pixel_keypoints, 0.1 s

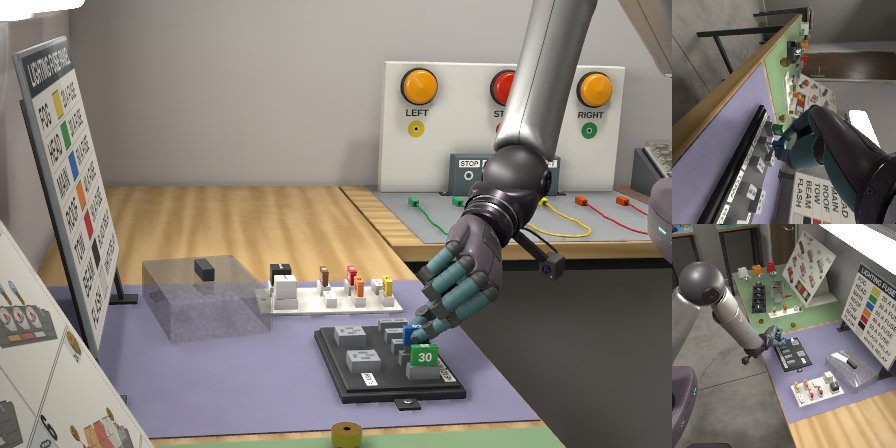R 87 110 965, -75 66 -5, 19 14 -97, 0, tips 14 38 125, 16 56 125, 7 45 65, -10 42 58, -22 41 53. Camera 1231, 3 -97 -23

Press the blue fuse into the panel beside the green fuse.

R667544500579654503586662498t502508497i501492497m500500500r500500500l501499501
